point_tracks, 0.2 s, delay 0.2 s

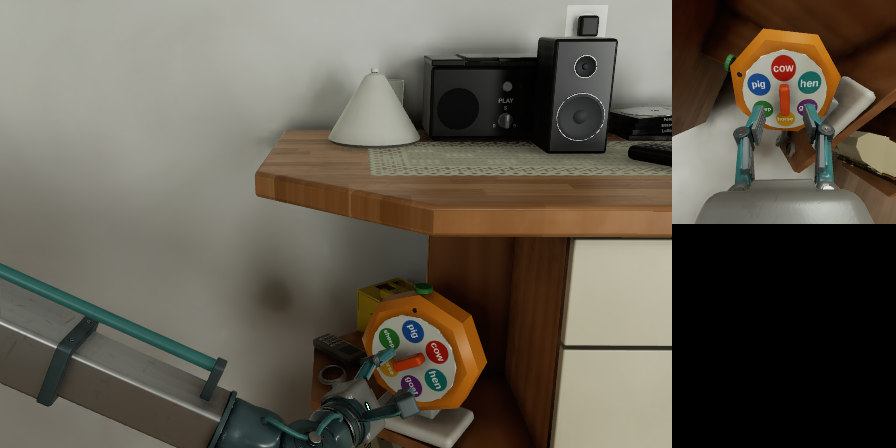R 82 216 964, 54 -25 80, 43 90 -1, 50. Camera 616, -1 -96 -29
0: (348.0, 415.3, 0.867)
1: (381.9, 352.8, 0.964)
2: (402.8, 397.2, 0.963)

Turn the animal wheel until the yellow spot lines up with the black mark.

0: (362.4, 402.5, 0.898)
1: (395.7, 346.9, 0.994)
2: (412.4, 382.9, 0.994)
